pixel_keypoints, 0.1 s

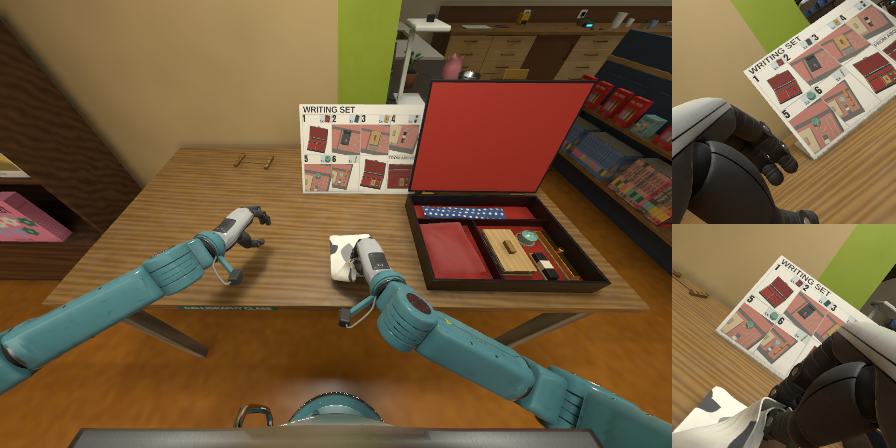R 50 84 545, -19 21 96, -3 -98 21, 0, tips 15 37 126, 22 50 126, 4 49 127. L -189 19 577, 27 22 94, -16 97 -18, 35, tips 15 -22 124, 21 -71 126, 4 -72 125. Base. Head 0 49. Camera 1364, 0 -66 -75

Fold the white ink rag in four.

R535517537519544517518533523t500511497i499494498m500496498 L393493500424527499429492501t500500500i500500500m500499500
